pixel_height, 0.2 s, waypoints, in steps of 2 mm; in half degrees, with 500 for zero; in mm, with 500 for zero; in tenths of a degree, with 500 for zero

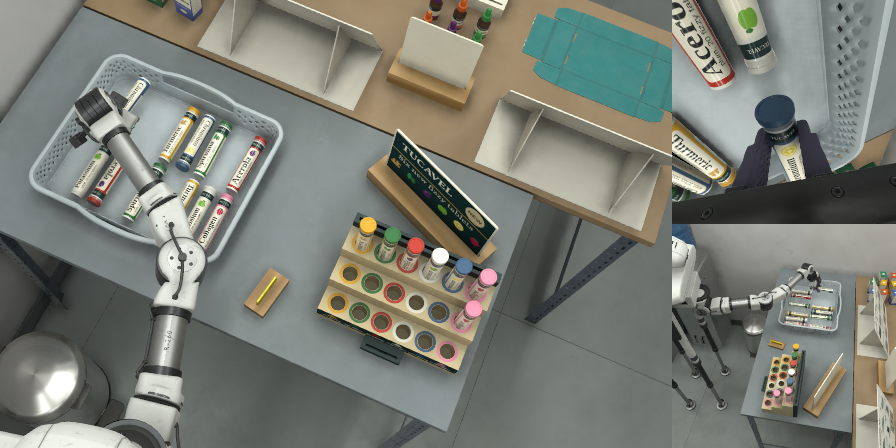R -377 1552 861, -2 90 43, -86 -23 45, 28. Base. Camera 2494, 7 93 37, 100 -7 0

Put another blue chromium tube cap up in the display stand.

R125122485504514510472 B500500500
